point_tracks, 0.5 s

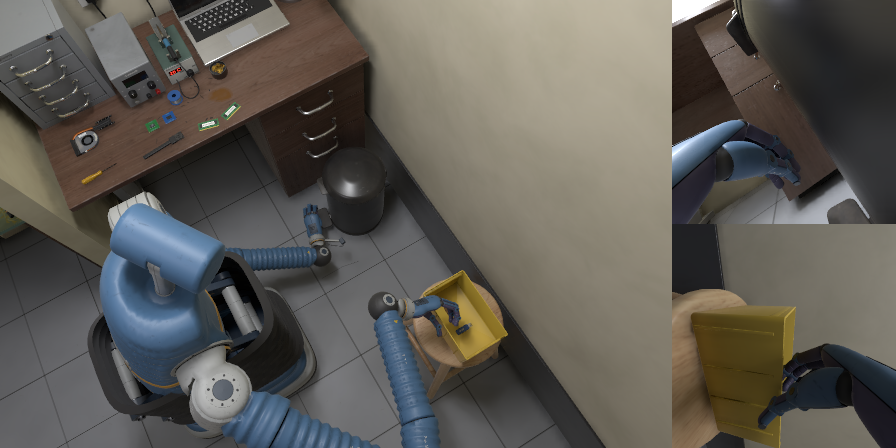R 331 311 1565, 60 69 40, 74 -67 4, 40, tips 15 15 145, 23 69 142, 6 71 142, -10 70 137. L -88 -55 2208, -3 -46 89, 36 82 44, 0, tips 14 -39 143, 23 -49 142, 6 -49 142, -11 -45 137. Camera 2155, -6 -36 -93
0: (422.5, 300.4, 1.517)
1: (436.4, 331.9, 1.563)
2: (450.8, 318.6, 1.566)
3: (0.015, 0.015, 0.145)
4: (0.023, 0.069, 0.142)
5: (0.006, 0.071, 0.142)
6: (-0.010, 0.070, 0.137)
10: (314.3, 223.2, 2.101)
11: (315.4, 212.2, 2.212)
12: (313.6, 208.3, 2.203)
13: (0.014, -0.039, 0.143)
14: (0.023, -0.049, 0.142)
15: (0.006, -0.049, 0.142)
16: (-0.011, -0.045, 0.137)

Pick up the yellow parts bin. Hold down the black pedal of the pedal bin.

0: (422.3, 305.7, 1.554)
1: (437.6, 334.6, 1.602)
2: (448.1, 324.8, 1.603)
3: (0.015, 0.023, 0.145)
4: (0.023, 0.061, 0.142)
5: (0.006, 0.063, 0.142)
6: (-0.010, 0.062, 0.137)
10: (318.6, 223.9, 2.147)
11: (319.7, 215.8, 2.262)
12: (318.0, 211.9, 2.255)
13: (0.015, -0.043, 0.143)
14: (0.023, -0.047, 0.142)
15: (0.006, -0.048, 0.141)
16: (-0.011, -0.045, 0.138)
